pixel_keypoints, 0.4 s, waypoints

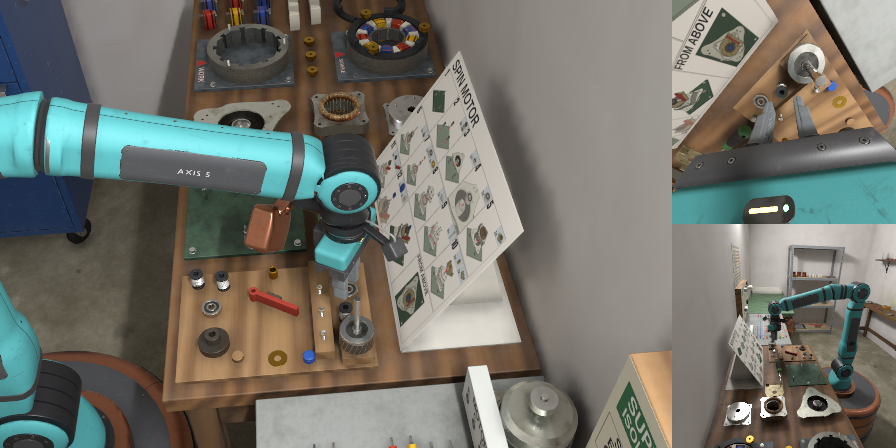R 15 89 1150, 1 69 72, -43 66 -62, 27. Camera 1801, -1 -69 -73

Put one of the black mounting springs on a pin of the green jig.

R508527528515588525503620526
